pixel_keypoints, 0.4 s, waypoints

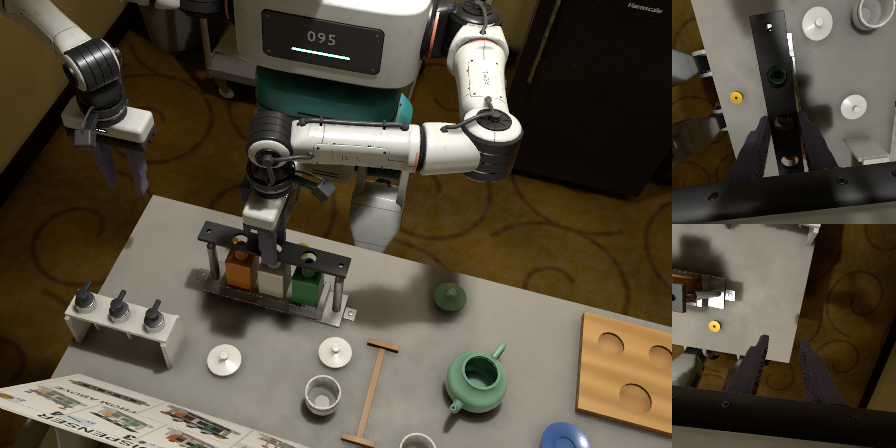R -355 -70 1179, -5 59 81, -97 -22 10, 42. L -103 37 1147, -5 59 81, -26 77 -58, 37. Base. Camera 1110, 5 -59 -81

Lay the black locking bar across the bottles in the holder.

R277364500 L436481520436553528440538509
